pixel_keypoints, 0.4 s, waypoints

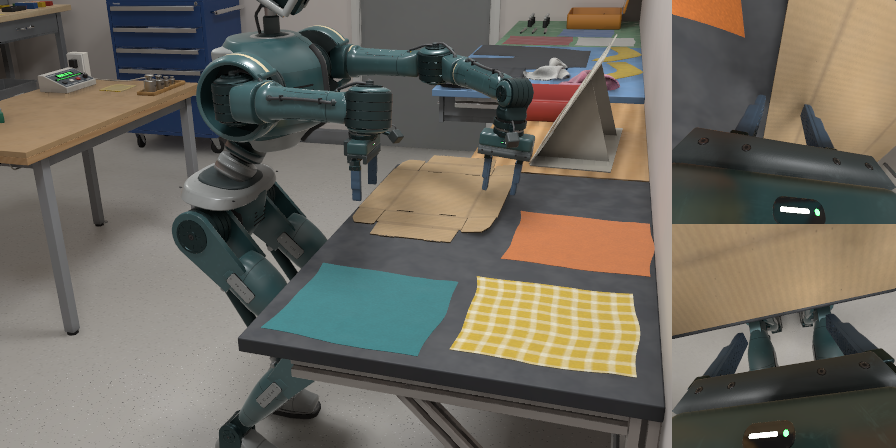R 68 -87 1759, 3 93 37, -33 36 -87, 110. L 359 -82 1646, -6 91 41, -93 -20 30, 50. Base. Camera 1358, -4 -93 -37

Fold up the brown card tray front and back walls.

R527372501 L670372502644444503675455503
